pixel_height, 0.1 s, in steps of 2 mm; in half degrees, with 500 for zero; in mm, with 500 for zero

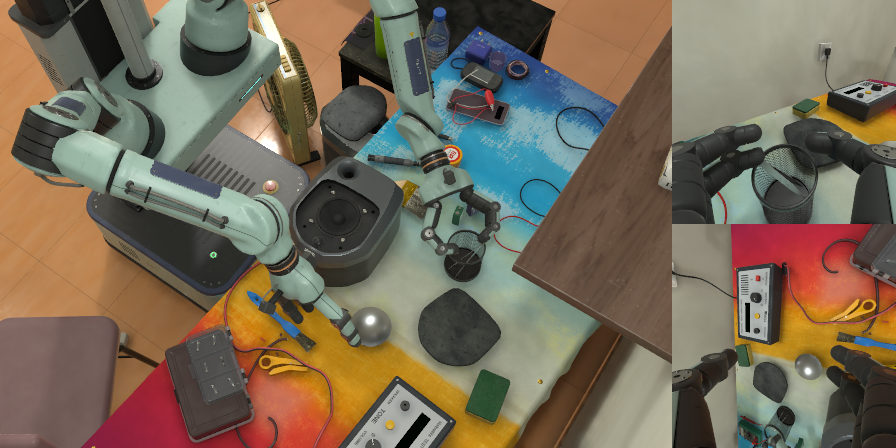R -83 1423 533, 35 89 -29, -69 46 56, 120, tips 0 -72 176, 15 71 178, -15 70 179. L 211 1531 737, 35 31 -88, -93 1 -37, 48, tips 0 36 159, 15 -35 160, -15 -34 160. Camera 2341, -4 89 46, 100 4 0

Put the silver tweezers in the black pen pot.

R325322459t500500500i500500500m500500500 L470246405500500500501t500500500i500500500m500500500
